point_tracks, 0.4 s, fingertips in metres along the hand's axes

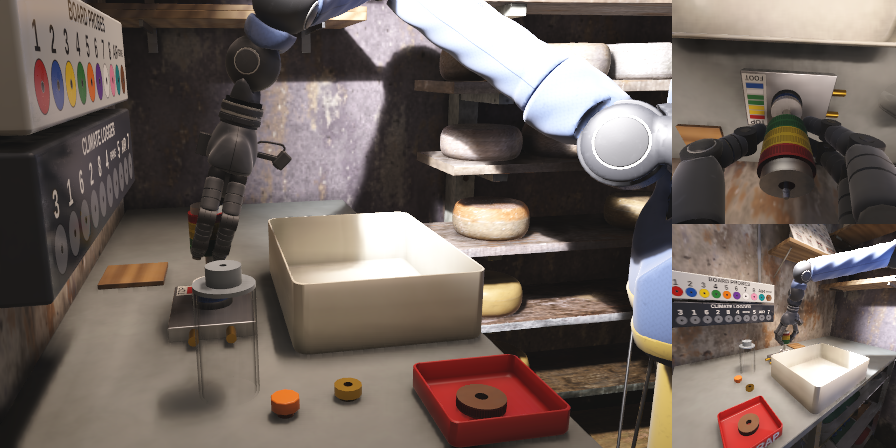R -185 25 906, -26 95 19, 18 24 -95, 43, tips 0 -33 176, 15 33 178, -15 33 178. Base. Camera 1222, -1 -97 -24
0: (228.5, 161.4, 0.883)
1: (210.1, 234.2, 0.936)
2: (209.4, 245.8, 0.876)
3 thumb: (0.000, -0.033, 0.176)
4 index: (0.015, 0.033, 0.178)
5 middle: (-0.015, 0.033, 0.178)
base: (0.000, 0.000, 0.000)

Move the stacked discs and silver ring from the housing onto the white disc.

0: (229.7, 184.5, 0.891)
1: (211.2, 256.8, 0.937)
2: (210.7, 266.8, 0.890)
3 thumb: (0.000, -0.021, 0.173)
4 index: (0.015, 0.023, 0.175)
5 middle: (-0.015, 0.022, 0.175)
